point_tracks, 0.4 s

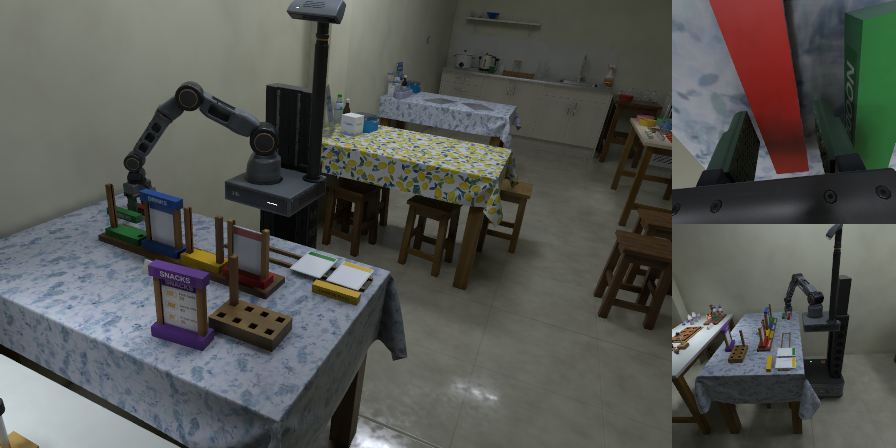R -794 -74 1922, -8 90 43, -45 35 -82, 50. Base. Camera 839, 8 -90 -42
0: (135.6, 176.6, 1.871)
1: (145.4, 202.0, 1.950)
2: (131.7, 207.4, 1.893)
base: (0.000, 0.000, 0.000)

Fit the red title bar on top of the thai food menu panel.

0: (135.9, 179.0, 1.875)
1: (141.7, 205.7, 1.938)
2: (136.0, 208.0, 1.914)
